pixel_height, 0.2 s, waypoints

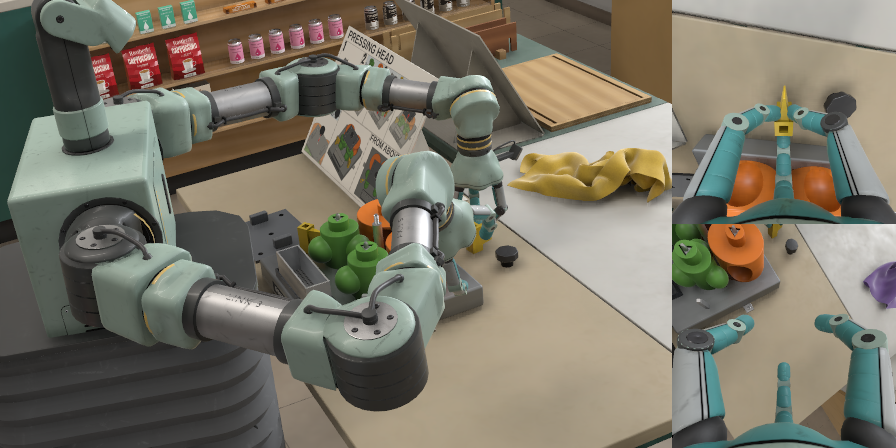R 87 740 1236, 24 77 59, 83 15 -53, 77, tips 0 -46 147, 41 24 147, -40 23 147. L 153 901 1595, 0 100 0, 88 0 -48, 19, tips 0 12 147, 10 -6 146, -25 -15 148. Base. Camera 950, -6 48 88, 99 12 0

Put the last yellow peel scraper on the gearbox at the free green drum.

R457252210500500500501i500500500m500500500 L477212074500498500486t500490495i486509492m514504495 B500500500
